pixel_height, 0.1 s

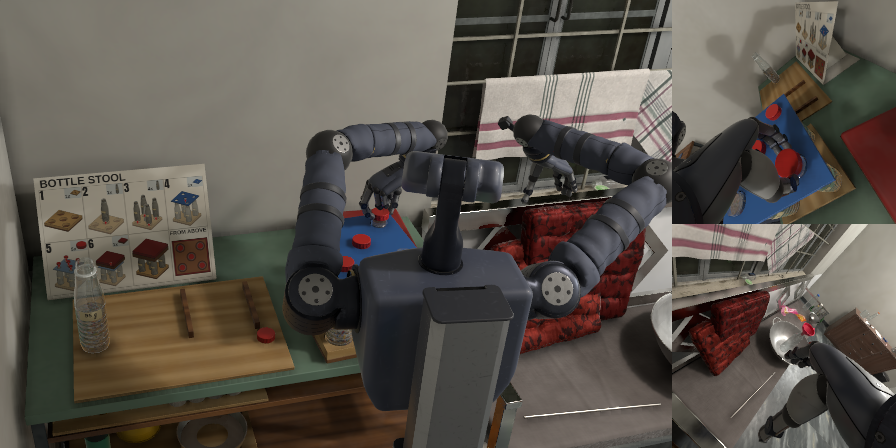R 559 952 1705, 0 100 0, 86 0 51, 96, tips 15 -12 123, 21 106 124, 4 106 125, -12 107 122, -28 104 102. L 156 986 1640, 0 100 0, 94 0 34, 35, tips 15 -21 124, 24 -70 125, 6 -70 125, -10 -43 56, -22 -42 51. Base. Camera 1255, 3 53 85, 100 -5 0

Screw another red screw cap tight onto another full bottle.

R542192303t500500500i500500500m500500500r500500500 L378214258500500500485t502475493i498513497m500512496r500501500l500500500 B500500500
